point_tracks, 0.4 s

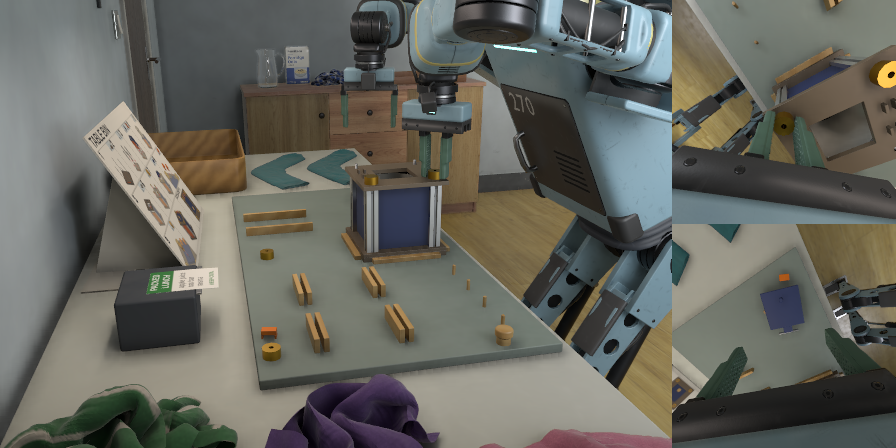R 77 -236 1469, 2 95 32, 99 2 -10, 98. L 176 -95 1131, 2 95 32, -86 -15 49, 24. Base. Camera 449, -2 -95 -32
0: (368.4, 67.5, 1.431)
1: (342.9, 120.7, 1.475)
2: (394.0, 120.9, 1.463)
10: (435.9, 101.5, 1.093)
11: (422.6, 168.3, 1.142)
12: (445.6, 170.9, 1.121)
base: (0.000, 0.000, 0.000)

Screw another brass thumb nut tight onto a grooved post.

0: (368.2, 67.6, 1.431)
1: (342.7, 120.9, 1.476)
2: (393.8, 121.0, 1.463)
10: (435.9, 101.5, 1.093)
11: (431.8, 167.2, 1.148)
12: (436.2, 172.0, 1.115)
